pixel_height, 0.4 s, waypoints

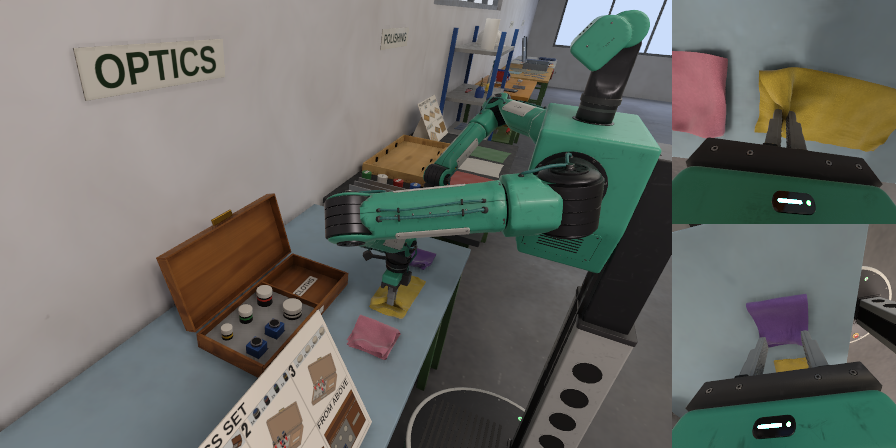R 370 712 1284, -4 100 -6, 89 1 -46, 50. L 221 797 983, 0 100 0, 46 0 89, 8. Base. Camera 829, 3 48 88, 100 -6 0

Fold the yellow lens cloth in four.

R424229118 L389304022501500499536 B500501500
